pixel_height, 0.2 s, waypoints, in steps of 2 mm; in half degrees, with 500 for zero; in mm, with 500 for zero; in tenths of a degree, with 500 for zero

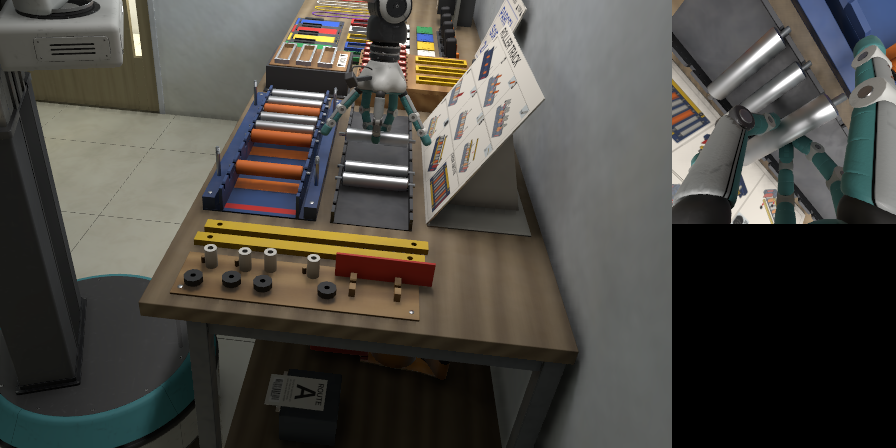R 115 548 1135, -2 98 -21, 10 21 97, 23, tips 0 -21 146, 102 -33 138, 9 17 145, -9 17 146, -101 -33 139. Base. Camera 1425, 3 56 83, 100 -6 0

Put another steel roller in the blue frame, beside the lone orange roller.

R361118457503500500485t500521488i493502504m497485493r505483491l503501501 B500500500
